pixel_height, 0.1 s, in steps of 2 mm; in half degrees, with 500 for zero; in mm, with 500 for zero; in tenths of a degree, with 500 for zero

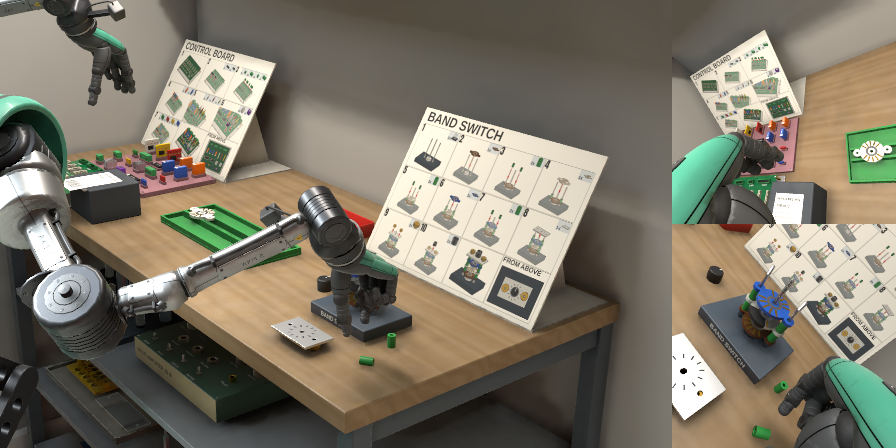R 34 609 1260, 0 100 0, 55 0 83, 18, tips 14 24 124, 15 71 126, 6 43 74, -10 40 66, -21 39 60. L -422 397 1798, 0 100 0, -39 0 -92, 96, tips 15 12 123, 21 -106 124, 4 -106 125, -13 -107 122, -28 -104 102. Base. Camera 1525, 0 34 94, 100 -1 0

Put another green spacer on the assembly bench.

R355320458500500500508t500490501i499511501m500500500r500500499l500500500 L110092564 B500500500
